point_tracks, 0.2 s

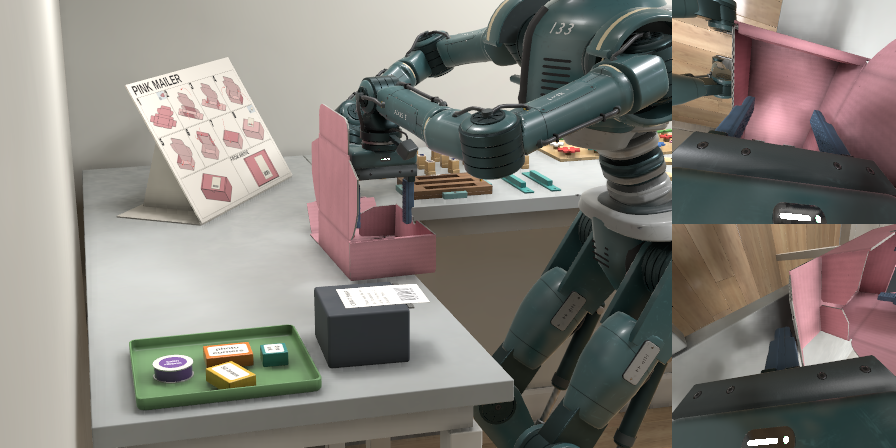R 19 -23 2134, -1 89 -46, 19 -45 -87, 0. L 77 -10 1886, 2 96 27, -97 8 -24, 78. Base. Camera 1384, -2 -96 -27
0: (345.8, 156.8, 2.188)
1: (344.1, 213.4, 2.142)
2: (346.2, 208.6, 2.125)
10: (380.2, 147.2, 1.854)
11: (352.5, 219.6, 1.874)
12: (408.4, 214.8, 1.897)
base: (0.000, 0.000, 0.000)

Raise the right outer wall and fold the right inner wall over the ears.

0: (338.0, 158.8, 2.184)
1: (330.0, 214.7, 2.136)
2: (331.9, 209.9, 2.119)
10: (378.6, 174.9, 1.853)
11: (351.3, 247.1, 1.873)
12: (407.2, 241.8, 1.897)
